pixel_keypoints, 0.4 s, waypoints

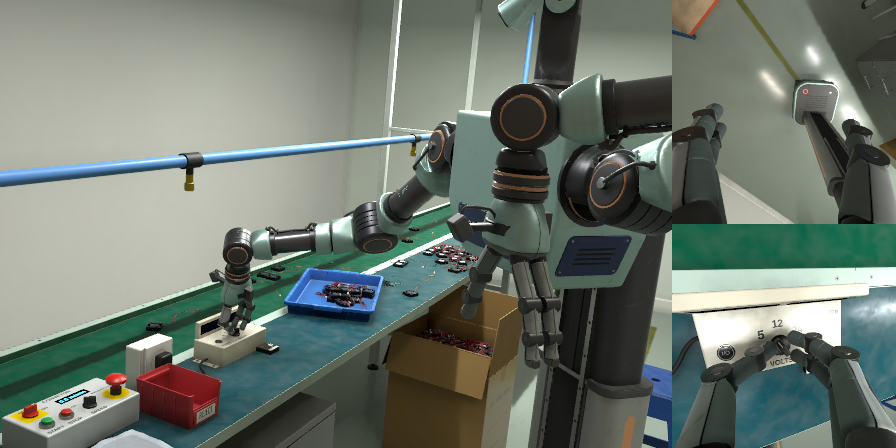R -248 251 1766, -11 85 52, 53 -40 75, 13, tips 0 -17 145, 12 12 146, -12 14 146. L 187 116 802, -7 98 20, -33 -21 92, 126, tips 0 75 145, 12 -74 147, -12 -74 147. Camera 689, 7 -98 -20

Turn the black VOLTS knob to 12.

R399593499395655502402648497t500499500i500493500m500503500 L677497500
